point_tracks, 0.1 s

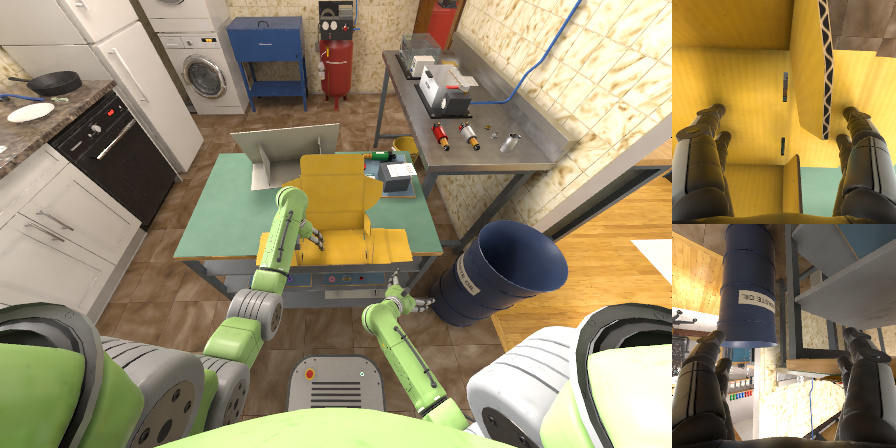R 271 231 806, 61 -11 78, -66 -61 44, 126, tips 18 -74 147, 18 74 147, -18 74 146, -18 -74 147. L -126 79 849, 0 58 82, -100 3 -2, 126, tips 18 74 147, 18 -74 147, -18 -74 147, -18 74 147. Base. Head 0 54. Camera 1560, 0 -58 -81
0: (397.1, 300.0, 0.712)
1: (427.5, 302.8, 0.774)
2: (394.5, 273.0, 0.838)
3: (0.018, -0.074, 0.147)
4: (0.018, 0.074, 0.147)
5: (-0.018, 0.074, 0.146)
6: (-0.018, -0.074, 0.147)
10: (297.3, 226.0, 0.751)
11: (282.4, 244.6, 0.848)
12: (321.0, 243.1, 0.851)
13: (0.018, 0.074, 0.147)
14: (0.018, -0.074, 0.147)
15: (-0.018, -0.074, 0.147)
16: (-0.018, 0.074, 0.147)
base: (0.000, 0.000, 0.000)
head: (0.001, 0.949)

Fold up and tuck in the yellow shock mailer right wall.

0: (396.8, 299.8, 0.716)
1: (427.0, 302.8, 0.778)
2: (394.1, 273.2, 0.842)
4: (0.018, 0.074, 0.146)
6: (-0.018, -0.075, 0.147)
10: (297.6, 229.0, 0.763)
11: (284.0, 247.2, 0.859)
12: (319.7, 245.9, 0.862)
13: (0.017, 0.063, 0.151)
14: (0.018, -0.059, 0.151)
15: (-0.018, -0.069, 0.148)
16: (-0.018, 0.070, 0.148)
